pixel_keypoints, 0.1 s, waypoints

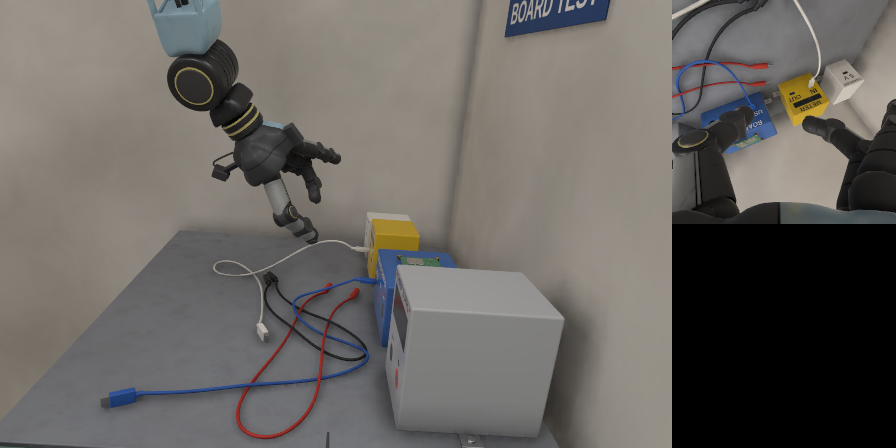R -38 -22 862, 54 69 49, 14 -64 75, 62, tips 0 -52 176, 30 125 157, 0 33 161, -30 125 157. Camera 378, 7 -95 -29

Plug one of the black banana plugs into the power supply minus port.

R434398499472498506476462497t500508493i500501499m500493499r500500500
